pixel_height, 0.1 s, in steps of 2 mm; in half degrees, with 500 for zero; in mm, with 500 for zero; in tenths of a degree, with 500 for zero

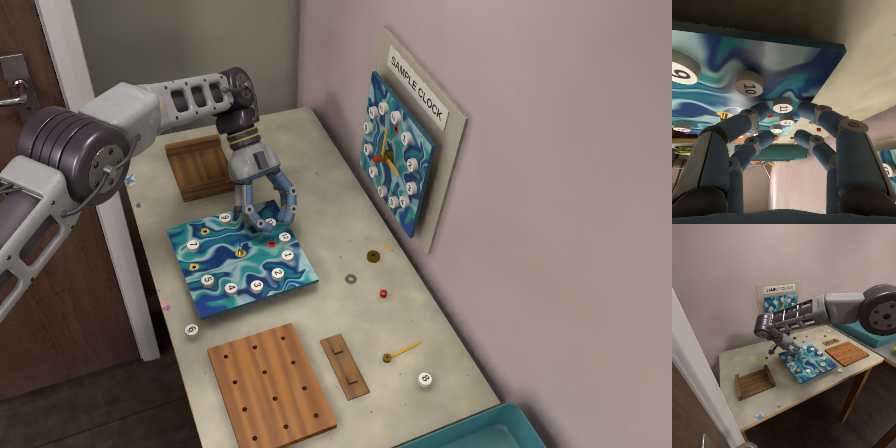R -55 862 808, 37 77 -52, 82 -1 57, 30, tips 18 -23 147, 18 23 146, -18 19 146, -18 -20 146. Base. Camera 1723, 5 73 68, 100 -7 0

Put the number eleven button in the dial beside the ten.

R273220431500500500499t500500500i500500500m500503501r500498501
